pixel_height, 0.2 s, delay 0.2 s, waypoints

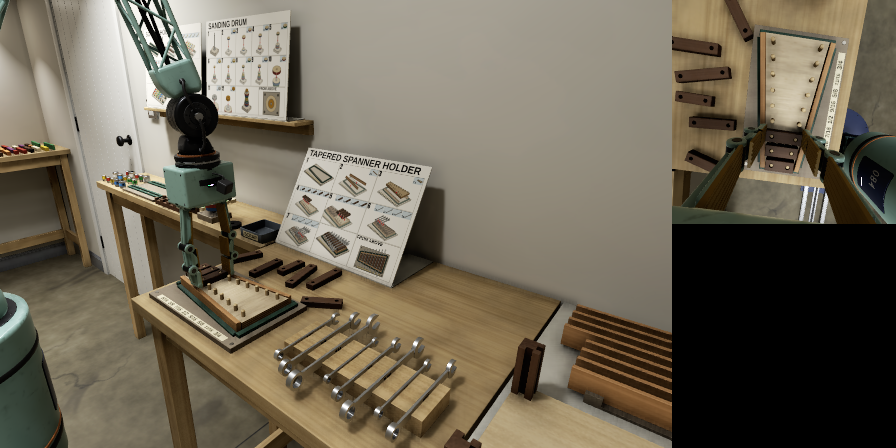R -282 418 848, 1 100 -1, -66 0 -75, 68. Base. Camera 481, 0 34 94, 100 1 0

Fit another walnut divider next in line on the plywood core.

R211269062500500500509 B500500500
